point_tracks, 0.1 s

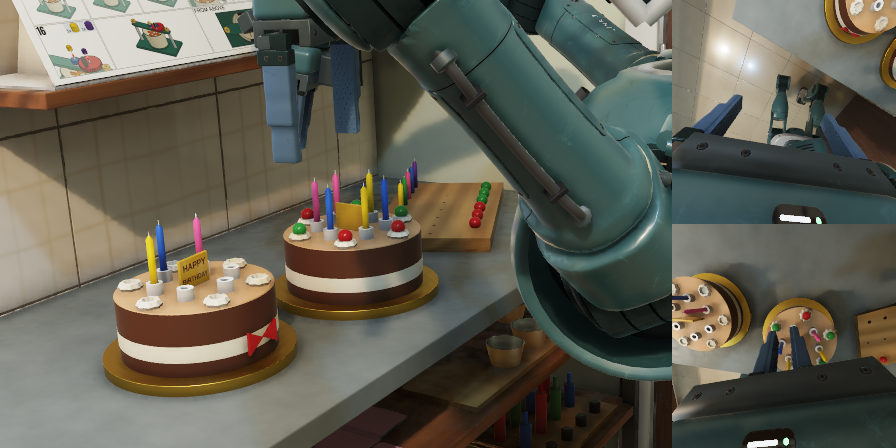R -51 -104 1234, -14 94 32, 28 -27 92, 18. L -14 -74 796, 6 96 27, 38 -27 88, 110. Base. Camera 427, -6 -96 -27
0: (306.1, 43.0, 1.196)
1: (288.8, 142.0, 1.217)
2: (298.3, 136.2, 1.252)
10: (307.7, -22.8, 0.764)
11: (348.2, 116.7, 0.854)
12: (283.1, 147.2, 0.739)
base: (0.000, 0.000, 0.000)

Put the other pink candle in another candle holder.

0: (328.5, 44.5, 1.242)
1: (309.9, 139.4, 1.264)
2: (319.0, 133.9, 1.298)
10: (307.9, -22.9, 0.764)
11: (348.3, 116.7, 0.854)
12: (283.2, 147.0, 0.739)
